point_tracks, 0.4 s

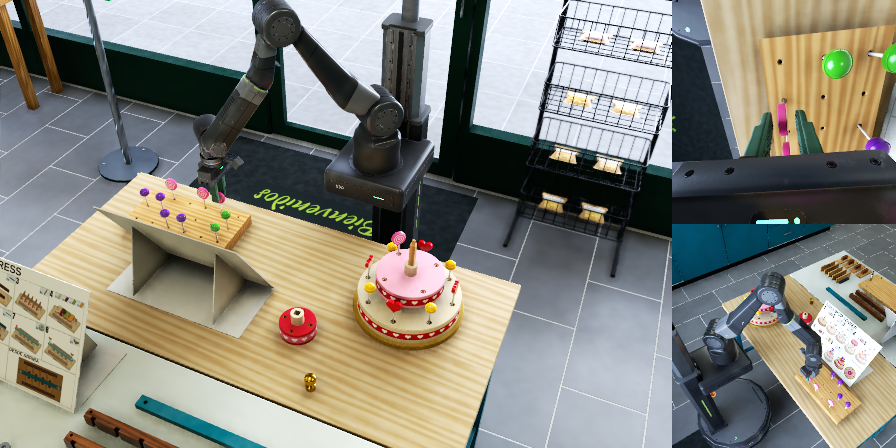R -347 -86 2007, 1 76 65, -39 60 -69, 26. Base. Camera 1346, -1 -76 -65
0: (212.6, 160.8, 1.928)
1: (221.7, 189.5, 2.023)
2: (213.7, 198.4, 1.991)
base: (0.000, 0.000, 0.000)

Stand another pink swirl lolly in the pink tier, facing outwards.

0: (212.9, 163.5, 1.933)
1: (219.8, 194.4, 2.019)
2: (216.3, 198.3, 2.005)
